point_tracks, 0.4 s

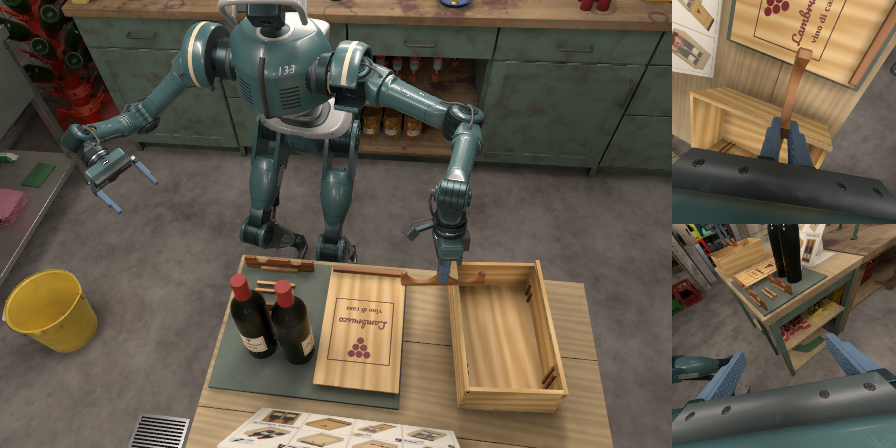R -526 -77 1350, 72 70 4, -60 65 -46, 110. L 236 111 1138, 3 80 59, 2 -59 80, 11. Base. Camera 1158, -5 -61 -79
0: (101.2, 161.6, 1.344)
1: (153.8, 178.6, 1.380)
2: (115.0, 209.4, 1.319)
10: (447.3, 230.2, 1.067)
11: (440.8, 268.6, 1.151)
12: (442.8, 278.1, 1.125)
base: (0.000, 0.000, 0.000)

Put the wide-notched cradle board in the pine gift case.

0: (101.2, 161.5, 1.344)
1: (153.9, 178.5, 1.380)
2: (115.1, 209.3, 1.319)
10: (491.9, 233.1, 1.064)
11: (481.7, 264.6, 1.160)
12: (482.9, 271.7, 1.147)
